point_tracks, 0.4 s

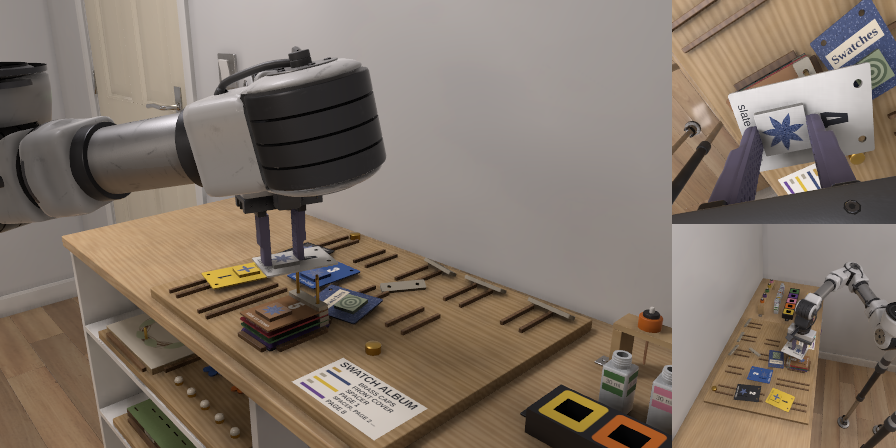R -76 41 866, 3 95 32, 91 -15 37, 37. Base. Camera 448, -2 -95 -32
0: (276.4, 169.6, 0.828)
1: (262.1, 255.8, 0.856)
2: (300.2, 248.9, 0.877)
base: (0.000, 0.000, 0.000)

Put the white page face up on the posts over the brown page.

0: (265.6, 183.3, 0.814)
1: (264.4, 269.0, 0.845)
2: (276.5, 265.3, 0.857)
